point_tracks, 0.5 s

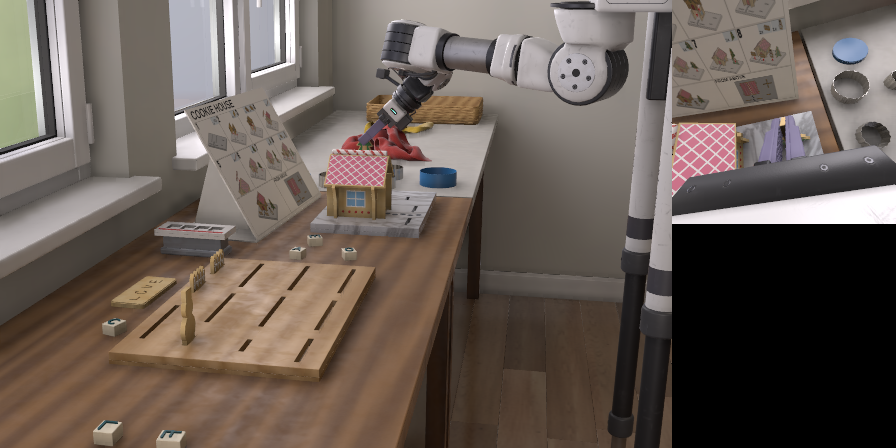R 68 -200 2110, -69 64 34, 22 -26 94, 7. Base. Camera 511, 0 -97 -26
0: (400.7, 102.9, 2.070)
1: (363.0, 138.7, 2.098)
2: (365.2, 136.8, 2.123)
base: (0.000, 0.000, 0.000)

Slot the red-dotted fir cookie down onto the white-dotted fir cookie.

0: (401.2, 105.9, 2.072)
1: (363.5, 141.6, 2.100)
2: (365.7, 139.6, 2.126)
